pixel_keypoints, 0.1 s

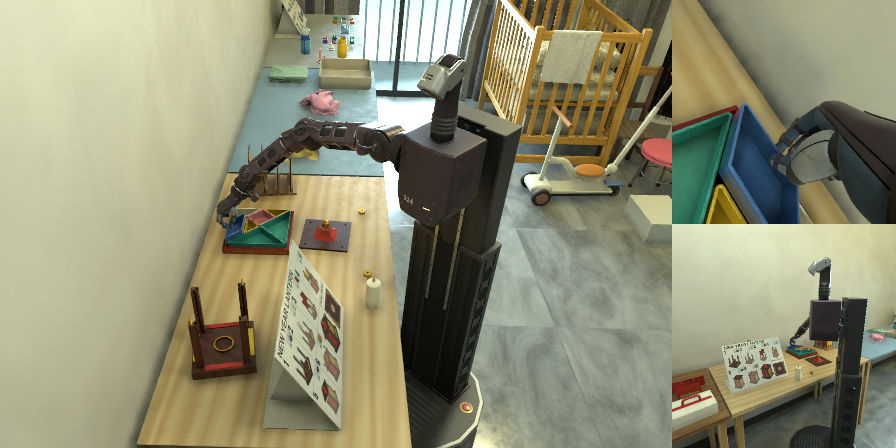R -372 5 1954, 2 82 58, -94 21 -28, 0, tips 15 38 102, 17 50 103, 2 44 101, -8 34 56, -18 33 50. Base. Camera 1226, 2 -81 -59

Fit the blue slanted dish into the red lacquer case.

R389459502396502502390504502t501520489i500490496m501493496r500500500l500499500 B500500500
